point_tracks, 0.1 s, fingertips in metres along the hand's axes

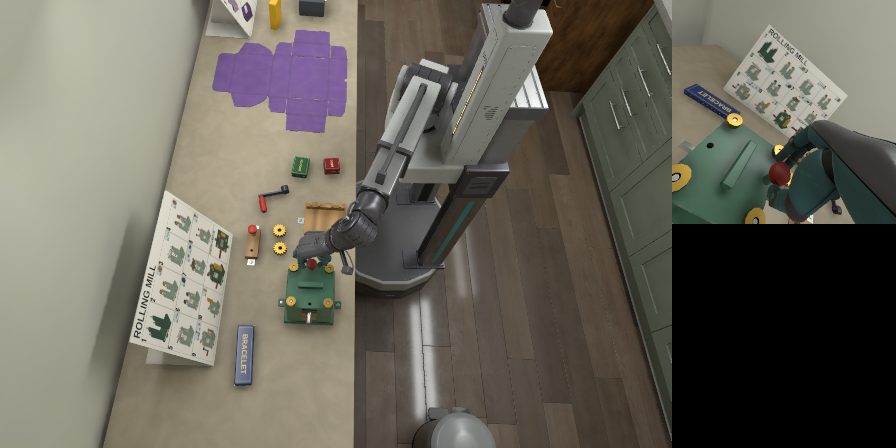R -67 108 1258, -4 47 88, -99 -11 1, 29, tips 14 25 122, 24 69 123, 6 69 123, -8 29 70, -17 30 59. Base. Camera 1370, 6 -47 -88
0: (310.5, 243.7, 1.152)
1: (319.4, 263.4, 1.257)
2: (301.8, 261.4, 1.258)
3 thumb: (0.014, 0.025, 0.122)
4 index: (0.024, 0.069, 0.123)
5 middle: (0.006, 0.069, 0.123)
6 ring: (-0.008, 0.029, 0.070)
7 little: (-0.017, 0.030, 0.059)
base: (0.000, 0.000, 0.000)

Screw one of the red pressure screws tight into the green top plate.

0: (310.6, 243.9, 1.151)
1: (319.8, 259.3, 1.263)
2: (301.4, 265.9, 1.251)
3 thumb: (0.014, 0.022, 0.122)
4 index: (0.024, 0.072, 0.123)
5 middle: (0.006, 0.072, 0.123)
7 little: (-0.016, 0.030, 0.060)
